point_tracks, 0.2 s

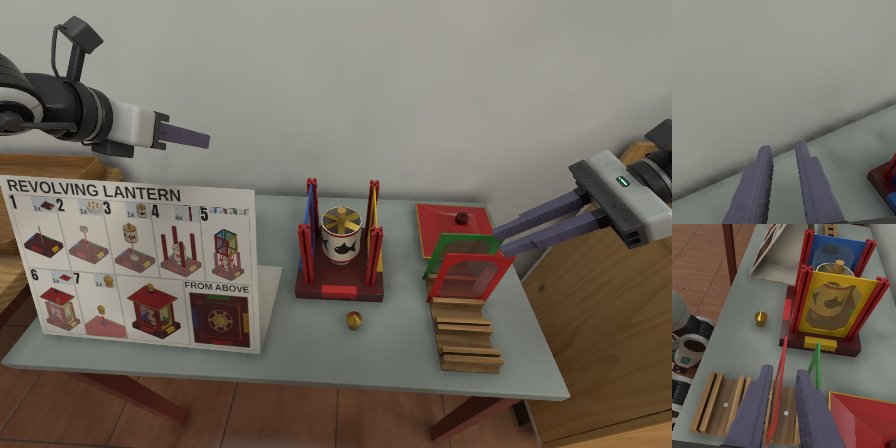R 269 27 459, -72 45 53, 5 -73 69, 24. L -253 -152 519, 28 -11 95, 93 26 -24, 24. Base. Head 0 47. Camera 551, 0 -69 -73
0: (596.7, 203.3, 0.396)
1: (510.7, 251.0, 0.444)
2: (500.9, 229.8, 0.474)
10: (129.2, 123.3, 0.405)
11: (203.4, 140.1, 0.514)
12: (183.4, 135.4, 0.524)
base: (0.000, 0.000, 0.000)
head: (0.003, 0.815)

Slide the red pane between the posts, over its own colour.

0: (595.0, 204.4, 0.397)
1: (509.4, 251.8, 0.445)
2: (499.8, 230.6, 0.475)
head: (0.001, 0.815)
